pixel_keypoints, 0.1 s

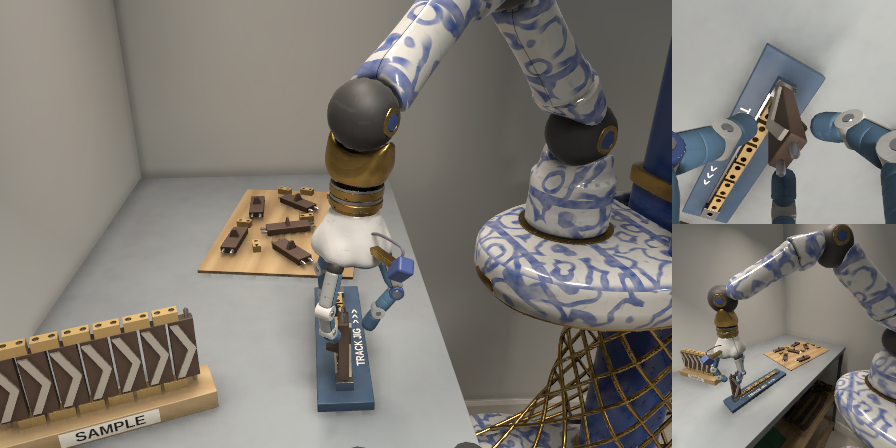R 11 114 725, -7 90 43, -100 -5 -7, 42, tips 0 -29 146, 25 14 147, -25 14 147. Base. Camera 1375, -1 -90 -43

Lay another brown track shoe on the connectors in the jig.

R516490492535626493481623492t500499501i500501500m499501500 B500500500
